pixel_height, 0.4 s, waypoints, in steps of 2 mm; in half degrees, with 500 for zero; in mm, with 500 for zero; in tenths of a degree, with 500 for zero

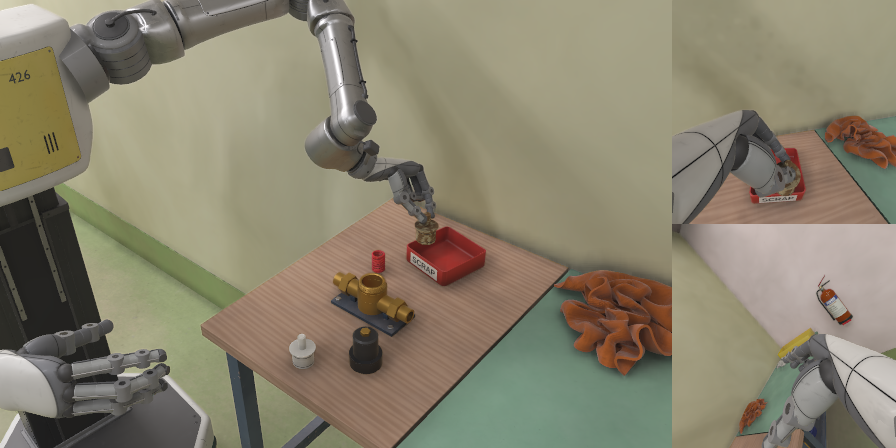R -257 535 577, 71 18 68, 70 -11 -71, 104, tips 9 -10 133, 25 112 135, 7 113 135, -11 113 131. L 147 715 1107, 46 78 -43, -68 0 -73, 0, tips 17 -39 133, 17 -62 135, 7 -49 67, -11 -47 60. Base. Camera 1665, -2 55 83, 100 3 0

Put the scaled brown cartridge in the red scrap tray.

R125342565500500500500 L444215459500499500499t503470486i506531484m500500500r500500500 B500500500
